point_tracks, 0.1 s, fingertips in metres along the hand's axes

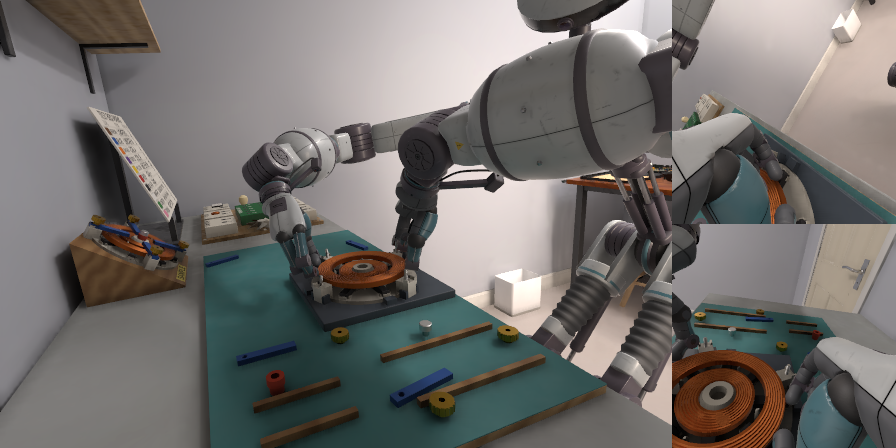R -39 94 717, 42 89 16, -5 20 -98, 18, tips 24 31 133, 25 85 135, 8 54 93. L 131 76 706, -18 96 22, -6 21 -98, 18, tips 25 -31 133, 25 -85 135, 9 -54 93. Base. Camera 313, -9 -97 -25
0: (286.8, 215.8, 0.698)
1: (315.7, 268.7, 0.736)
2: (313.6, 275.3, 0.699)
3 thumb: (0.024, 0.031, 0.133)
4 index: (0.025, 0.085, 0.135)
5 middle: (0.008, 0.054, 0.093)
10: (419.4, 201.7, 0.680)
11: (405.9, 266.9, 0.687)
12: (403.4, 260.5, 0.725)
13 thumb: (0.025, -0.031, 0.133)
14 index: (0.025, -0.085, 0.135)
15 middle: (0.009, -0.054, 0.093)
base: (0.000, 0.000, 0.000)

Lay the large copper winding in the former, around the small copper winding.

0: (291.8, 218.7, 0.697)
1: (320.1, 272.8, 0.728)
2: (319.0, 276.8, 0.706)
3 thumb: (0.033, 0.037, 0.132)
4 index: (0.025, 0.082, 0.135)
5 middle: (0.009, 0.054, 0.092)
10: (416.4, 204.1, 0.682)
11: (402.5, 268.8, 0.690)
12: (400.3, 262.8, 0.725)
13 thumb: (0.016, -0.033, 0.133)
14 index: (0.023, -0.086, 0.136)
